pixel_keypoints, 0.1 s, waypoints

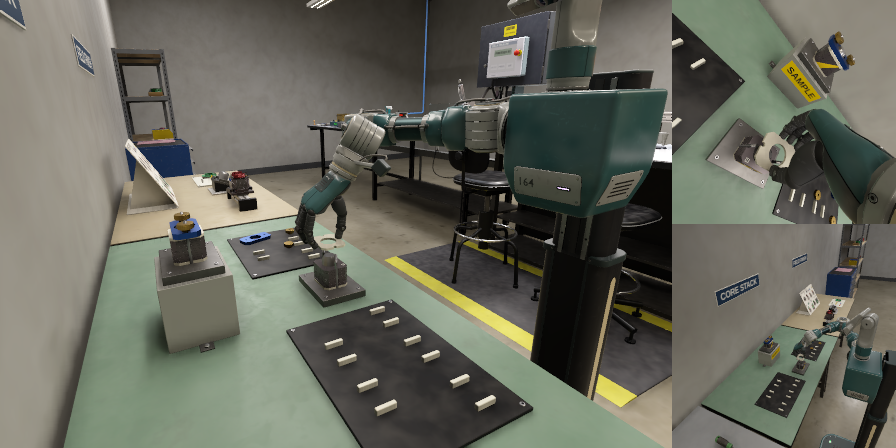R -21 29 805, 7 85 52, -89 28 -35, 43, tips 14 18 124, 21 76 125, 4 77 125, -13 72 122, -28 72 109. Base. Camera 390, -3 -95 -31

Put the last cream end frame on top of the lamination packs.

R484444500500514497480525503t501516497i500491499m500495499r500499500l500500500 B500500500
